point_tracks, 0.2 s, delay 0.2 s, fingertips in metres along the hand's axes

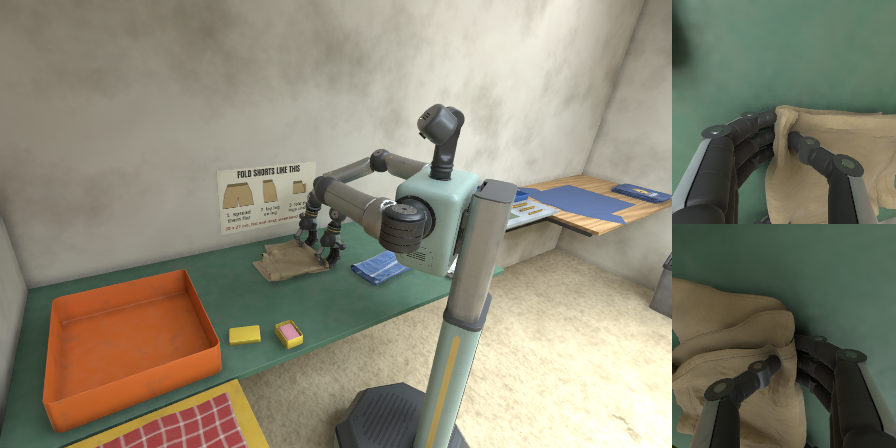R -157 99 1711, -27 92 27, 79 5 61, 12, tips 0 -12 141, 23 17 145, 0 17 145, -23 17 145. L -51 170 1574, -26 92 28, -80 -4 -59, 12, tips 0 12 141, 23 -17 145, 0 -17 145, -23 -17 145. Base. Camera 830, 7 -91 -42
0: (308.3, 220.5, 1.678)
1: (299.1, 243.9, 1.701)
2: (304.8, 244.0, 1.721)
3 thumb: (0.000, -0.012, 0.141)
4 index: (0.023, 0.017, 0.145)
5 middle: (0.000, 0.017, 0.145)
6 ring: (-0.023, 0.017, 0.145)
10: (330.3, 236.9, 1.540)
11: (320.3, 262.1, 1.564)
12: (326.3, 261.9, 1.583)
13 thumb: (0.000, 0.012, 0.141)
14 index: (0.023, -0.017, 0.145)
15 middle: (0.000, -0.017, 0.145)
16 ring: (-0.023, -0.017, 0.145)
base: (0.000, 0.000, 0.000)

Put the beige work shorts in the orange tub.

0: (307.5, 221.0, 1.677)
1: (299.4, 244.4, 1.703)
2: (302.9, 244.4, 1.715)
3 thumb: (0.000, 0.003, 0.135)
4 index: (0.023, 0.007, 0.143)
5 middle: (0.000, 0.006, 0.143)
6 ring: (-0.023, 0.007, 0.143)
10: (329.7, 237.2, 1.538)
11: (320.8, 262.4, 1.566)
12: (324.6, 262.3, 1.577)
13 thumb: (0.000, -0.003, 0.136)
14 index: (0.023, -0.007, 0.143)
15 middle: (0.000, -0.006, 0.142)
16 ring: (-0.023, -0.006, 0.142)
